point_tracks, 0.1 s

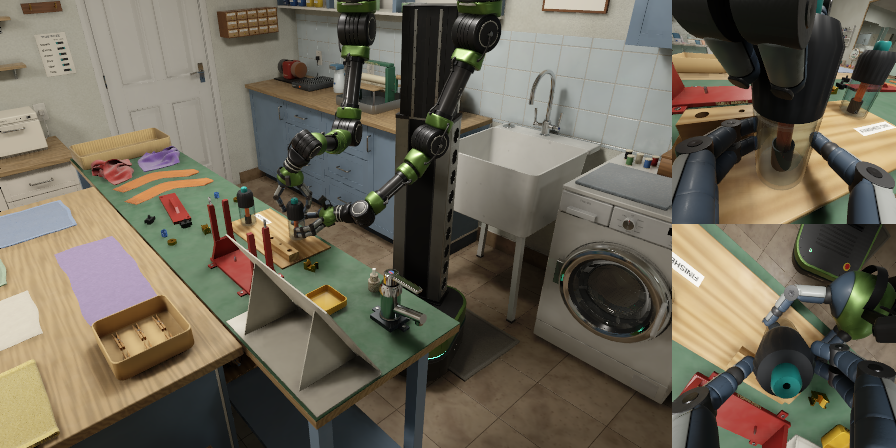R -142 -56 1654, 10 88 47, 99 -3 -14, 59, tips 0 -39 145, 12 37 147, -12 37 147. L -136 11 1693, -93 35 -12, -28 -45 85, 52, tips 0 35 145, 12 -34 146, -12 -35 146. Camera 1722, -4 -88 -48
0: (289.0, 174.6, 1.598)
1: (282.7, 207.3, 1.660)
2: (305.2, 206.4, 1.649)
3: (0.000, -0.039, 0.145)
4: (0.012, 0.037, 0.147)
5: (-0.012, 0.037, 0.147)
10: (328.1, 214.3, 1.707)
11: (294.3, 221.5, 1.723)
12: (298.6, 230.9, 1.662)
13: (0.000, 0.035, 0.145)
14: (0.012, -0.034, 0.146)
15: (-0.012, -0.035, 0.146)

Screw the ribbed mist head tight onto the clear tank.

0: (289.1, 175.0, 1.594)
1: (283.0, 210.2, 1.639)
2: (304.3, 203.6, 1.668)
4: (0.012, 0.038, 0.147)
5: (-0.012, 0.038, 0.147)
10: (328.1, 214.3, 1.707)
11: (294.7, 222.5, 1.717)
12: (298.1, 229.9, 1.668)
13: (0.000, 0.009, 0.139)
14: (0.012, -0.012, 0.140)
15: (-0.012, -0.012, 0.140)
